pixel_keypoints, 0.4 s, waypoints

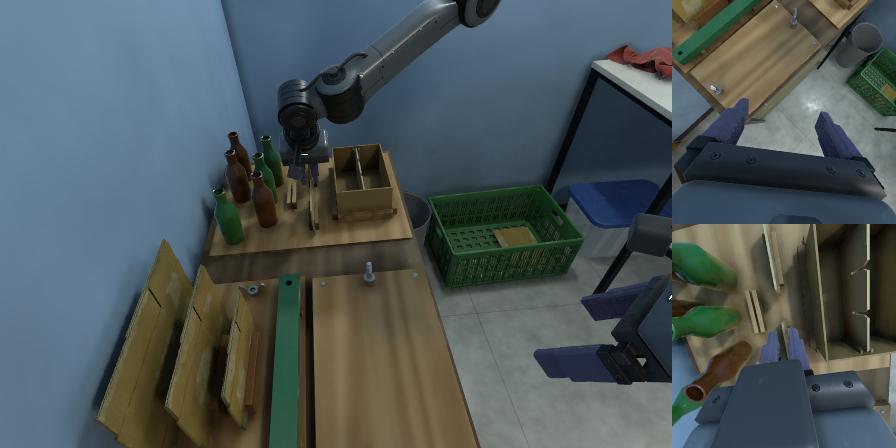R -59 -106 848, 4 49 87, 100 -9 0, 16. L 258 117 405, -33 35 88, 77 -44 47, 94. Base. Camera 593, -7 -73 -68

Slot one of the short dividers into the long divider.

R468394526467445523482443523 L865640499 B500500500
